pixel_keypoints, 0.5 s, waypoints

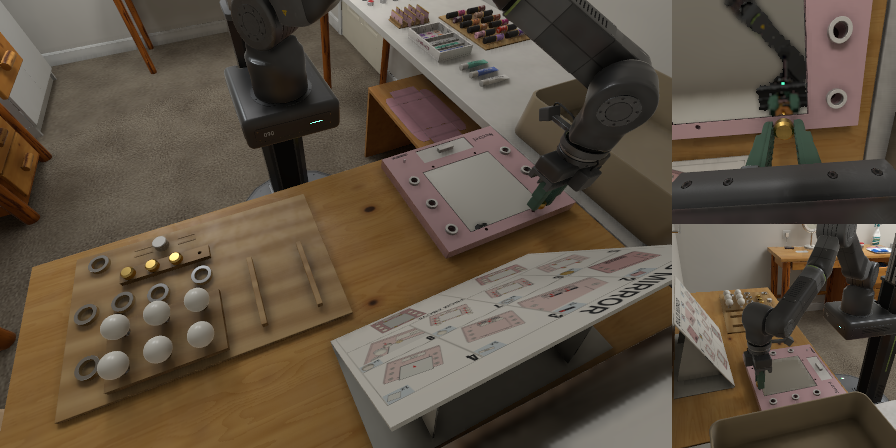R 407 -46 628, 3 59 81, 93 -32 20, 22. Base. Camera 553, -3 -59 -81

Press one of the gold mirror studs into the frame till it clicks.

R732406524694474524702469517 B500500500
